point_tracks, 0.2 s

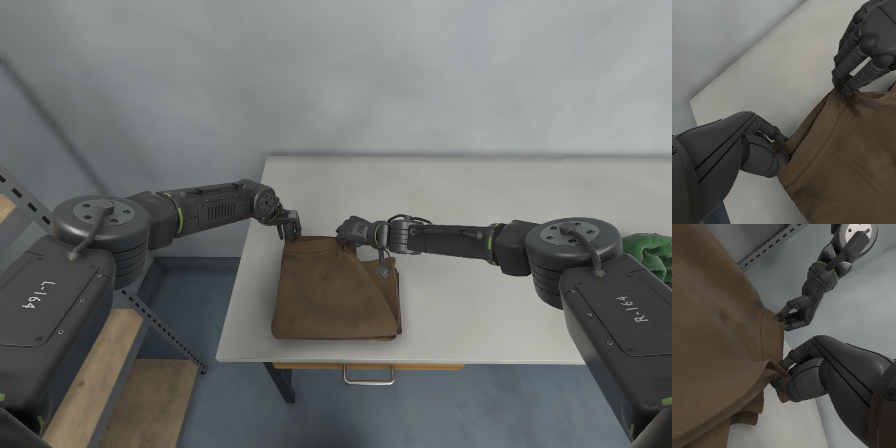R 28 47 793, -15 29 94, -89 -45 0, 0, tips 15 37 103, 20 51 106, 2 48 107, -10 40 102, -23 41 92. L -109 47 793, 14 86 50, -26 52 -82, 0, tips 9 -44 100, 19 -50 106, -1 -51 106, -11 -42 102, -24 -44 92. Base. Head 0 49. Camera 1503, 0 -66 -75
0: (355.4, 228.0, 0.679)
1: (349.0, 242.6, 0.793)
2: (342.2, 239.2, 0.793)
3: (0.015, 0.037, 0.103)
4: (0.020, 0.051, 0.106)
5: (0.002, 0.048, 0.107)
6: (-0.010, 0.040, 0.102)
7: (-0.023, 0.041, 0.092)
10: (283.0, 199.7, 0.733)
11: (291.8, 243.1, 0.785)
12: (294.6, 238.8, 0.801)
13: (0.009, -0.044, 0.100)
14: (0.019, -0.050, 0.106)
15: (-0.001, -0.051, 0.106)
16: (-0.011, -0.042, 0.102)
17: (-0.024, -0.044, 0.092)
base: (0.000, 0.000, 0.000)
head: (0.000, 0.850)

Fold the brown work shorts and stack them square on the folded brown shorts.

0: (355.6, 230.7, 0.690)
1: (349.3, 245.4, 0.803)
2: (342.4, 242.2, 0.803)
3: (0.019, 0.072, 0.079)
4: (0.016, 0.025, 0.094)
5: (0.004, 0.033, 0.099)
10: (284.1, 203.7, 0.742)
11: (292.4, 245.8, 0.796)
12: (295.1, 241.4, 0.812)
13: (0.018, -0.070, 0.080)
14: (0.016, -0.024, 0.093)
15: (0.004, -0.035, 0.099)
16: (-0.010, -0.042, 0.102)
17: (-0.023, -0.044, 0.092)
